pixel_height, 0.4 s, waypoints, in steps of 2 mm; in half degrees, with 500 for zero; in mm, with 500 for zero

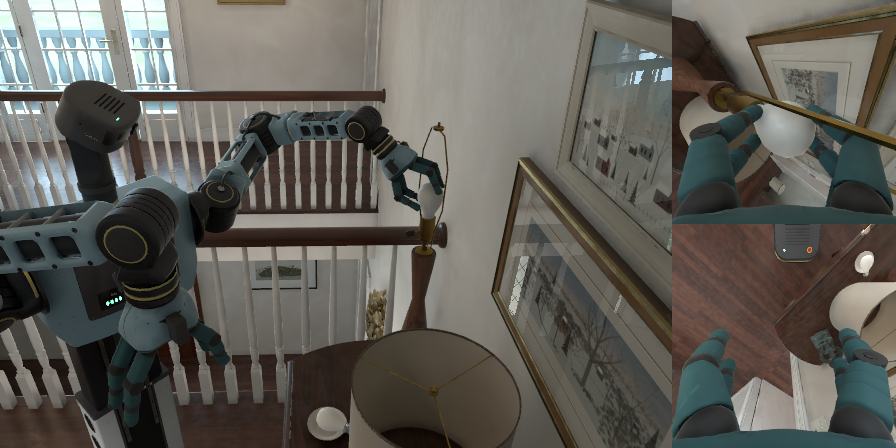R -203 498 458, 0 100 0, 68 0 73, 112, tips 19 -66 131, 19 66 131, -19 66 131, -19 -66 131. L 221 543 1058, 69 66 -28, 61 -75 -25, 43, tips 19 30 131, 19 -30 131, -19 -34 131, -19 33 131. Camera 1973, 1 51 86, 100 -1 0

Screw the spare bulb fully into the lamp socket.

R170377737500500500500 L427195715500415499519t499510500i500491500m500496500r500507500
